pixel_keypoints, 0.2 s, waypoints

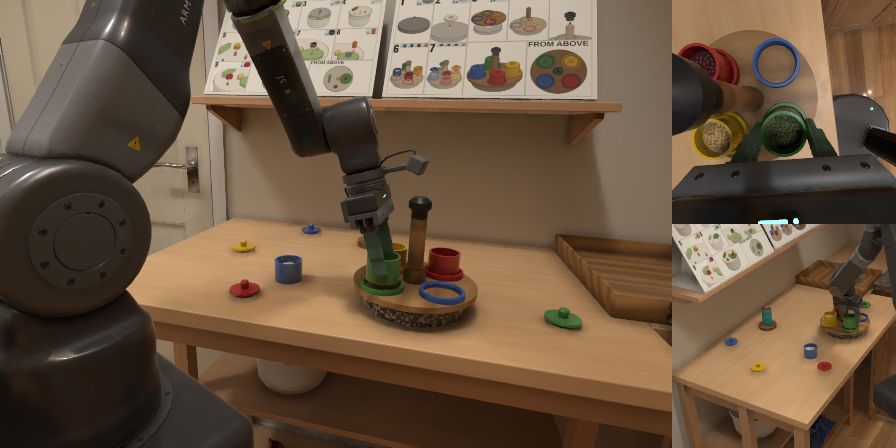R 78 62 642, 23 96 16, -32 23 -92, 54. Base. Camera 1168, 3 -97 -25

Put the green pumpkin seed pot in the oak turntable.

R529458503550554496542574511 B500500500
